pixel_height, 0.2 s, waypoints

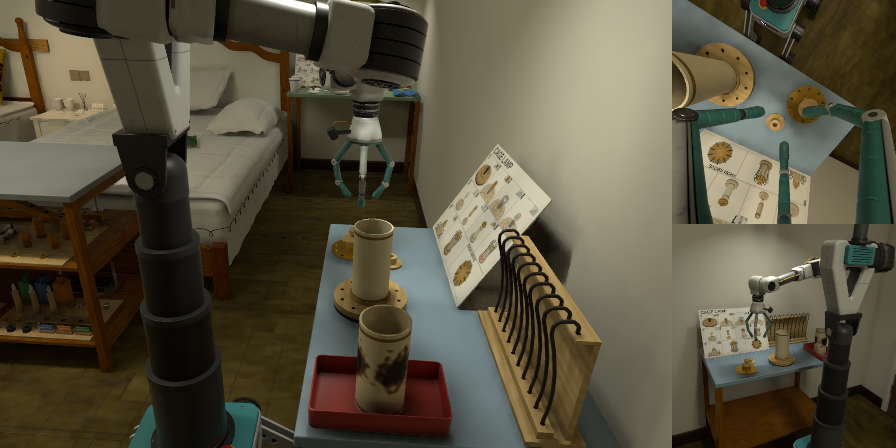R 70 423 1066, 0 100 0, 6 0 100, 61, tips 0 -38 189, 31 18 189, -32 19 189. Base. Camera 601, 1 42 91, 100 -2 0

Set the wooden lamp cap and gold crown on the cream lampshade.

R357207148501500500490t500508482i497498485m506497482 B500500500
